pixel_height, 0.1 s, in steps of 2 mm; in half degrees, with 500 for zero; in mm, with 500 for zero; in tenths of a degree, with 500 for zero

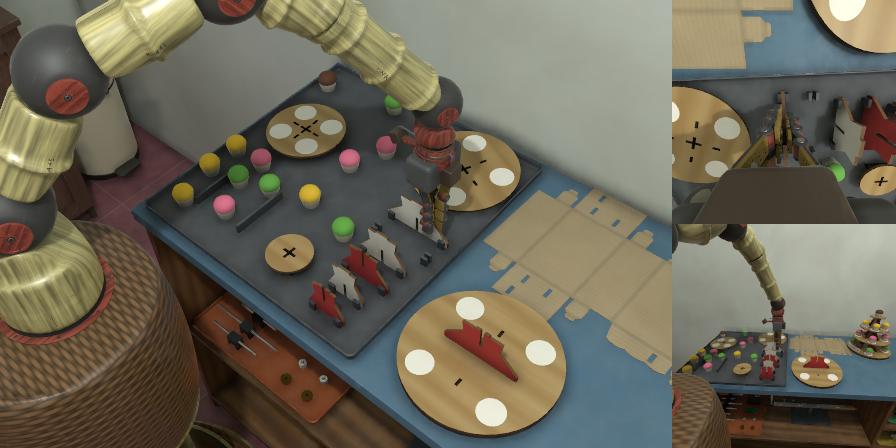R 102 1049 945, -1 100 0, -68 -1 -74, 4. Base. Camera 1899, -5 74 67, 100 7 0

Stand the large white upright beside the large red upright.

R430216432500500500496 B500500500
